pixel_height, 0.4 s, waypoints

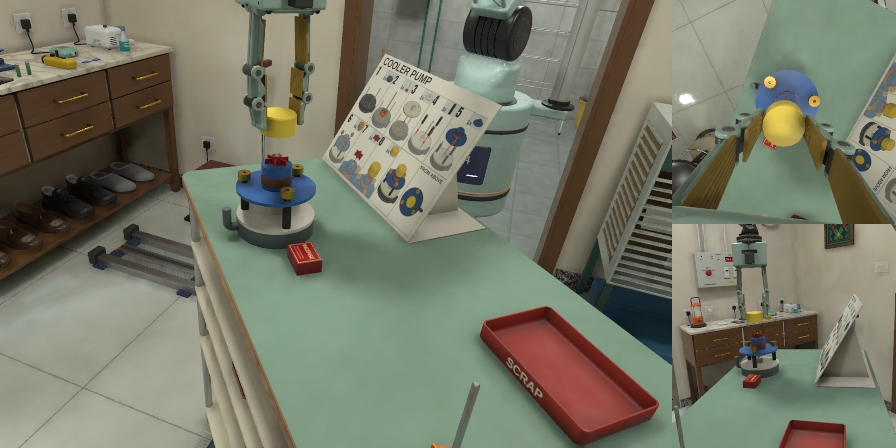R -77 261 810, -1 100 -1, 77 1 64, 62. Camera 499, 4 50 86, 100 -8 0

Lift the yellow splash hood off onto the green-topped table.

R278192147501500499491
